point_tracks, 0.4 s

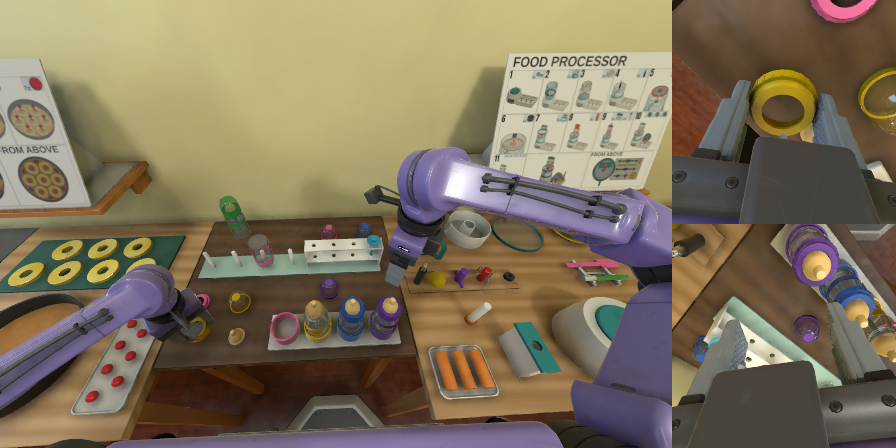R 131 81 453, 0 67 74, -53 63 -57, 70. L -347 260 557, 0 67 74, 67 -54 50, 54. Base. Camera 640, 0 -68 -74
0: (415.3, 222.9, 0.365)
1: (407.5, 247.6, 0.479)
2: (391.2, 280.1, 0.428)
10: (169.1, 308.5, 0.468)
11: (209.7, 316.1, 0.576)
12: (180.1, 339.4, 0.539)
base: (0.000, 0.000, 0.000)

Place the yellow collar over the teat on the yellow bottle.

0: (415.7, 222.7, 0.366)
1: (407.7, 247.5, 0.480)
2: (391.5, 279.8, 0.428)
10: (210.1, 288.0, 0.429)
11: (244.9, 301.0, 0.535)
12: (217.2, 323.8, 0.500)
